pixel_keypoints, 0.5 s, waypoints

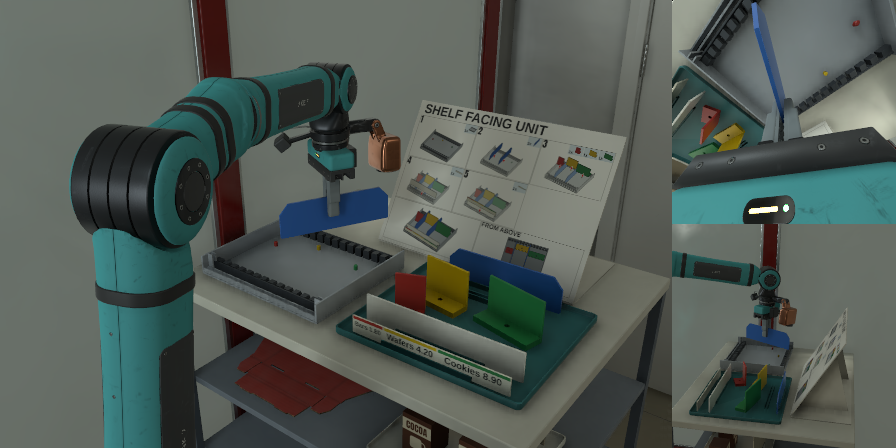R -7 -29 1319, 3 91 41, -38 -37 84, 3. Camera 658, -2 -91 -42

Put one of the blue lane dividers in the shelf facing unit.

R435397550441487552435483545
